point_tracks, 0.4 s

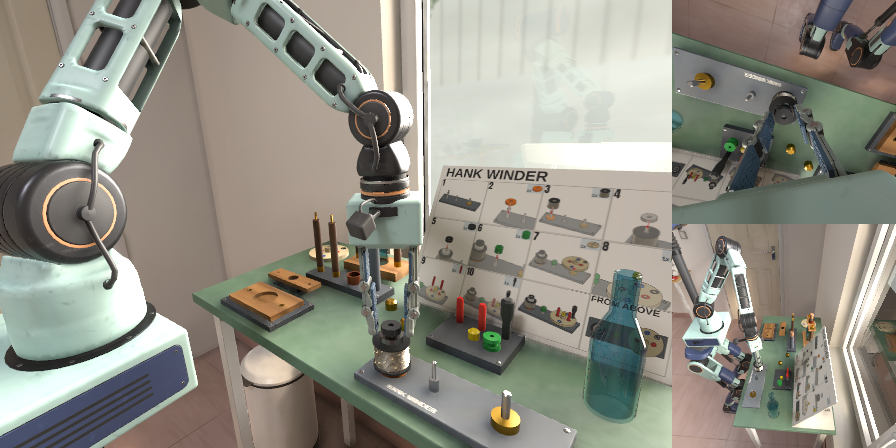R 79 137 531, 8 96 28, -97 2 23, 38. Base. Camera 1157, -8 -96 -27
0: (386.2, 239.6, 0.497)
1: (410.2, 318.7, 0.524)
2: (369.8, 316.9, 0.538)
base: (0.000, 0.000, 0.000)

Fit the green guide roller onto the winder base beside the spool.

0: (387.9, 230.4, 0.494)
1: (411.9, 310.5, 0.520)
2: (371.3, 308.8, 0.534)
